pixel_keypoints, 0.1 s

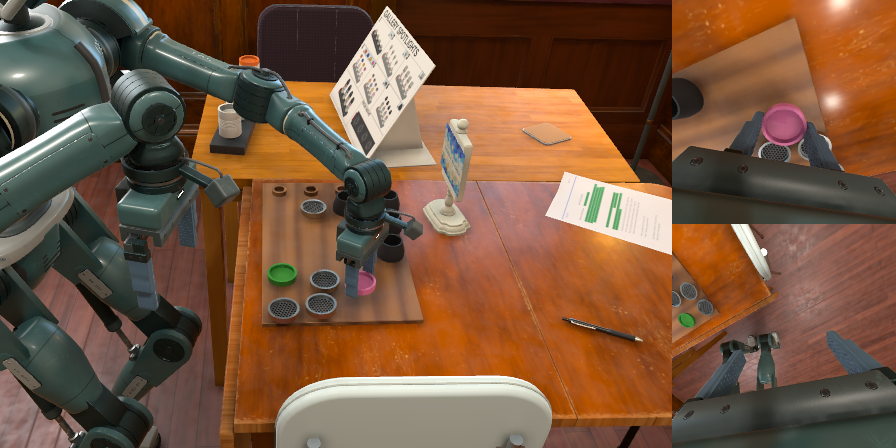R -199 50 806, -4 81 58, -20 56 -80, 110. L 43 100 1210, -4 81 58, -49 49 -72, 54. Base. Camera 838, 5 -81 -58

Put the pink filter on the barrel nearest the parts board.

R322433500 L518465512505562513522532509 B500500500
